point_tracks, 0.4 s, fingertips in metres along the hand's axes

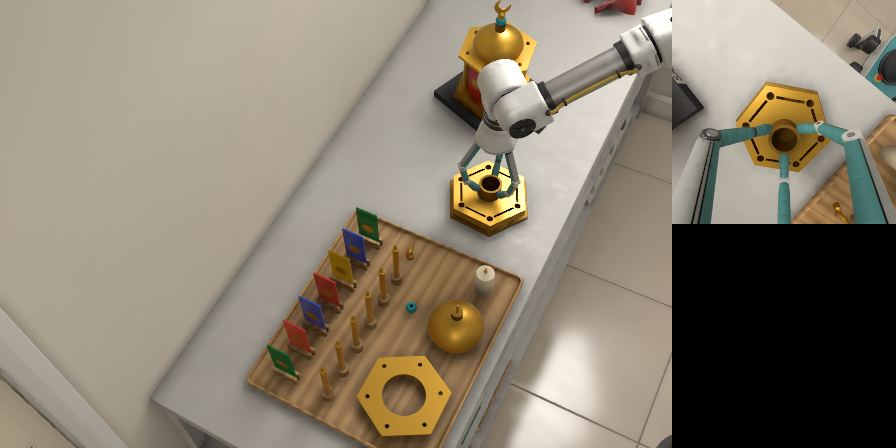R 319 -81 1669, 8 55 83, -41 78 -48, 40, tips 0 -26 199, 23 14 199, -23 14 199. Base. Camera 2274, -8 -55 -83
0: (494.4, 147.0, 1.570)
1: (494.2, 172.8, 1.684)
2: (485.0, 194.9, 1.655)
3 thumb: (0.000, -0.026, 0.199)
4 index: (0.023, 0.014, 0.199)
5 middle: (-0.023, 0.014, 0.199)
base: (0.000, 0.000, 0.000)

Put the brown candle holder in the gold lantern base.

0: (493.9, 151.1, 1.581)
1: (492.6, 179.2, 1.691)
2: (485.7, 195.8, 1.669)
3 thumb: (0.000, -0.010, 0.194)
4 index: (0.002, 0.001, 0.192)
5 middle: (-0.002, 0.001, 0.192)
